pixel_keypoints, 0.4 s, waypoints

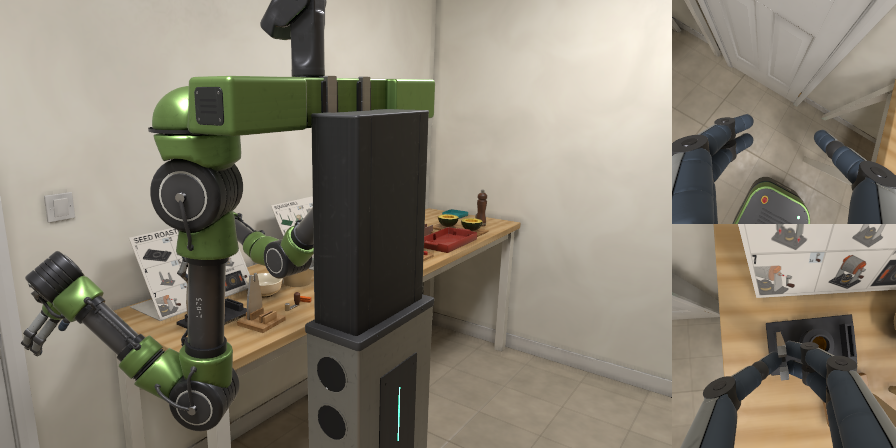R -460 174 1742, -20 85 49, 63 -28 73, 2, tips 0 -11 145, 12 8 147, -12 8 146. L -608 237 1154, -52 73 44, 26 -36 90, 66, tips 0 42 145, 12 -41 147, -12 -41 146. Base. Camera 1560, 0 -97 -24

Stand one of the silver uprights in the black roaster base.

R360537500356584502358582498t500511495i500491496m500491496 L231608500228650497200680502t500500500i500499500m500500500 B500500500
